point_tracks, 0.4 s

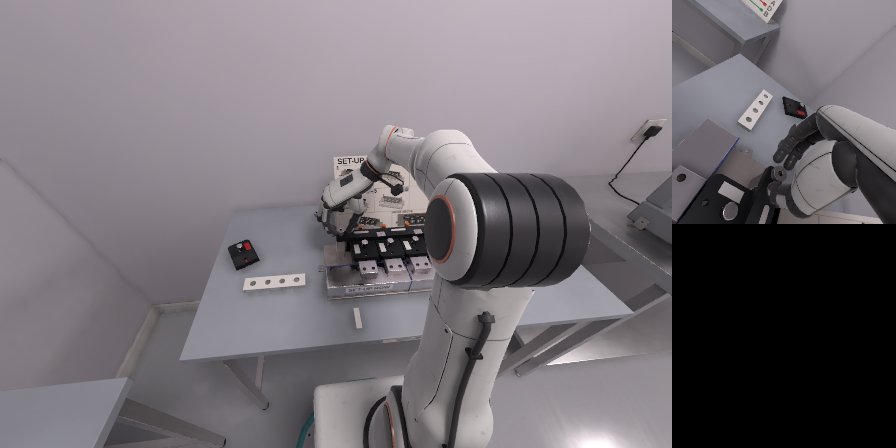R 17 13 730, 1 73 69, -100 5 -5, 29, tips 21 41 177, 34 92 178, 9 92 178, -14 57 94, -30 55 85. Base. Head -6 42. Camera 1457, 0 -74 -67
0: (340.8, 196.6, 0.648)
1: (348.2, 226.8, 0.731)
2: (332.6, 227.7, 0.729)
3: (0.021, 0.041, 0.177)
4: (0.034, 0.092, 0.178)
5: (0.009, 0.092, 0.178)
6: (-0.014, 0.057, 0.094)
7: (-0.030, 0.055, 0.085)
base: (0.000, 0.000, 0.000)
head: (-0.104, 0.733)

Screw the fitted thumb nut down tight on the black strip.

0: (340.6, 196.2, 0.652)
1: (346.3, 224.2, 0.743)
2: (334.0, 230.6, 0.721)
3: (0.022, 0.041, 0.177)
4: (0.034, 0.091, 0.178)
6: (-0.014, 0.057, 0.093)
7: (-0.030, 0.056, 0.084)
